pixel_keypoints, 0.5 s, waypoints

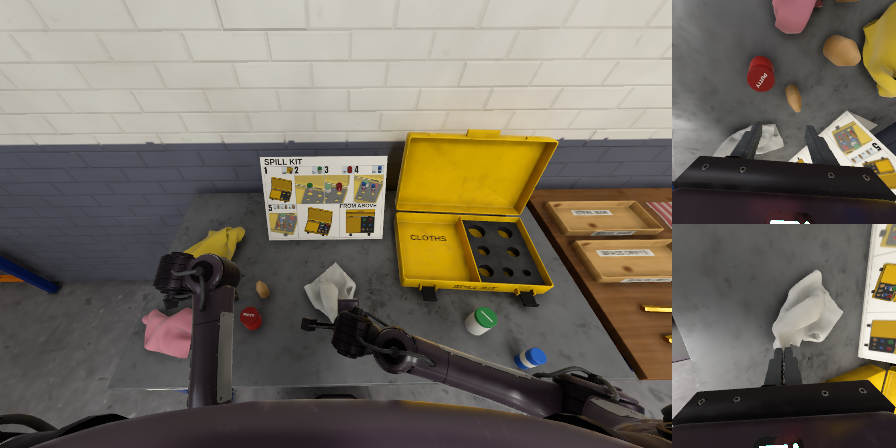R 25 249 678, -3 23 97, 0 -97 23, 2. L -240 164 677, 28 34 90, -43 -79 43, 60. Base. Head 0 52. Camera 797, 0 -62 -78

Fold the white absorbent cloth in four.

R511693521508689512508681511 L375582500403572500412613500 B500499500 E501499
